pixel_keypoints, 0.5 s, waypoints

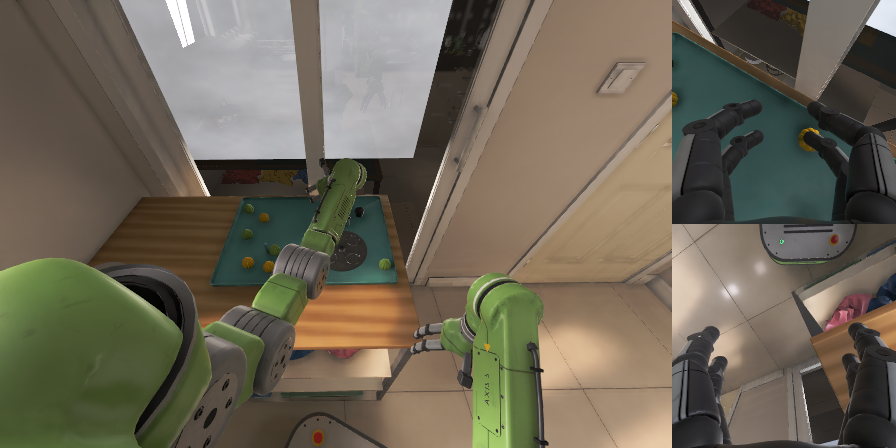R 252 296 554, 0 70 72, -91 -30 30, 126, tips 18 -74 147, 18 74 147, -18 74 147, -18 -74 147. L -59 -117 917, -38 7 92, 84 -38 38, 45, tips 18 31 147, 18 -30 146, -18 -30 147, -18 30 147. Base. Head 25 46. Camera 664, 0 -70 -72

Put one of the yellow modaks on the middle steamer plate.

R631666500646719500578674500 L505436526501442525483452522t500500500i500499500m500499500r500500500 B500500500 E499500
